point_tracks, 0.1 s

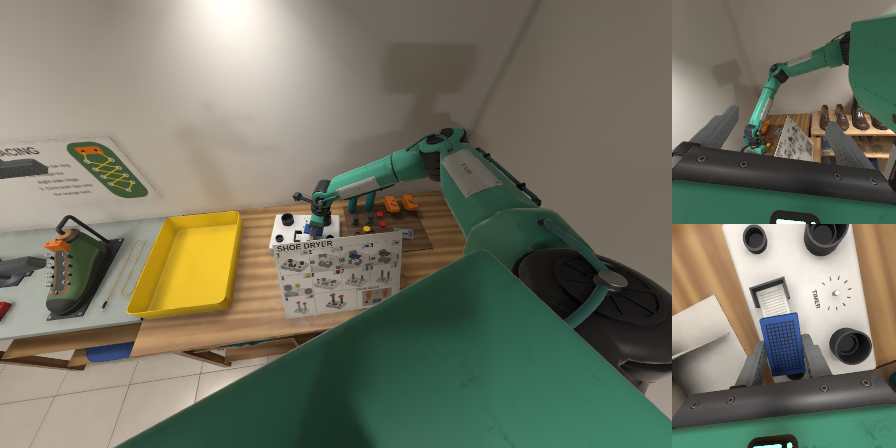R -89 18 903, -24 57 78, 13 -78 61, 43. L -352 -12 254, 93 -22 31, 30 92 -25, 110. Base. Head -27 52. Camera 857, 0 -61 -79
0: (318.6, 209.0, 0.809)
1: (311.6, 233.9, 0.884)
2: (314.5, 221.4, 0.922)
10: (-142.5, 237.7, 0.217)
11: (22.2, 268.0, 0.238)
12: (27.1, 163.3, 0.270)
base: (0.000, 0.000, 0.000)
head: (-0.473, 0.908)

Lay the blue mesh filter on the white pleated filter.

0: (310.6, 209.5, 0.816)
1: (304.6, 234.3, 0.890)
2: (306.1, 222.3, 0.927)
10: (-142.7, 237.8, 0.217)
11: (22.0, 268.0, 0.238)
12: (26.8, 163.3, 0.270)
